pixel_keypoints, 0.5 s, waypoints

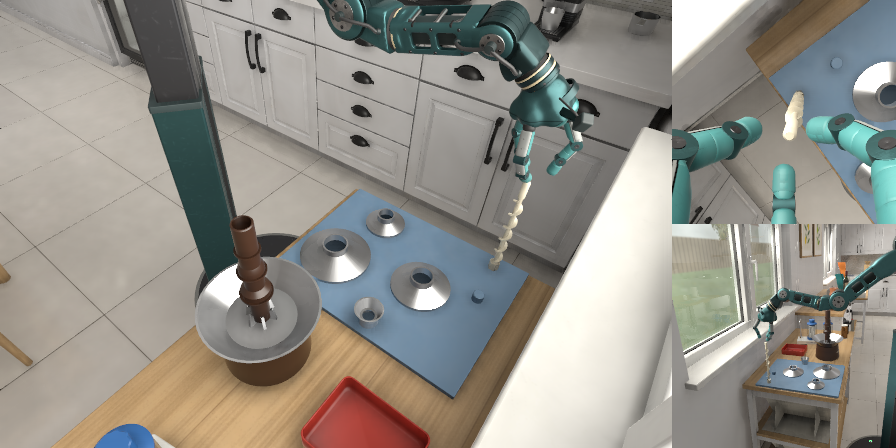R 348 -100 751, 16 79 60, -95 -5 31, 39, tips 0 -28 153, 24 14 152, -24 14 153. Base. Camera 750, 0 -71 -71

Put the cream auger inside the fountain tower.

R697343535702436535677435528t500509498i491494498m510494498 B500500500
